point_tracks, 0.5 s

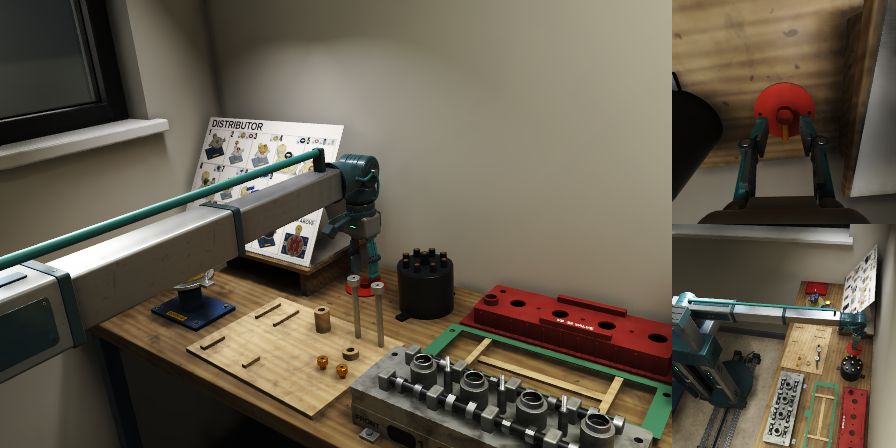R 65 101 1285, 8 94 34, -69 -19 70, 40. Base. Camera 587, -8 -94 -34
0: (360.3, 217.8, 1.245)
1: (373.7, 271.3, 1.264)
2: (354.3, 264.7, 1.306)
base: (0.000, 0.000, 0.000)

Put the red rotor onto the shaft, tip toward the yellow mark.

0: (360.7, 229.0, 1.254)
1: (373.9, 282.0, 1.274)
2: (354.8, 275.1, 1.316)
